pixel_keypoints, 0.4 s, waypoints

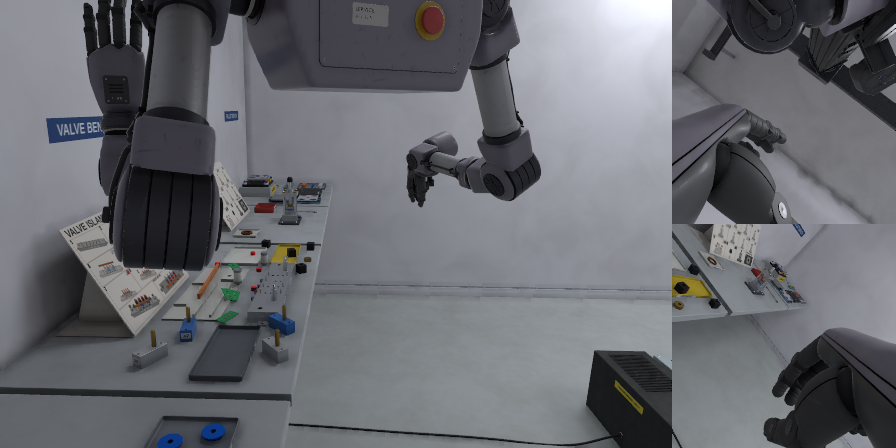R 247 -72 1437, 8 88 47, -29 -43 85, 21, tips 15 29 125, 22 65 125, 5 65 125, -11 40 67, -27 37 60. L -321 -297 762, -17 -79 59, -16 62 77, 96, tips 15 12 123, 26 -105 124, 5 -106 125, -16 -106 122, -40 -102 103. Base. Camera 545, 1 -97 -24

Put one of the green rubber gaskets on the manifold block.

R580407500583466503578460497t500500500i500500500m500499500r500500500l500500500 L293291501306269501293170500t500500500i500500500m500500500 B468409635
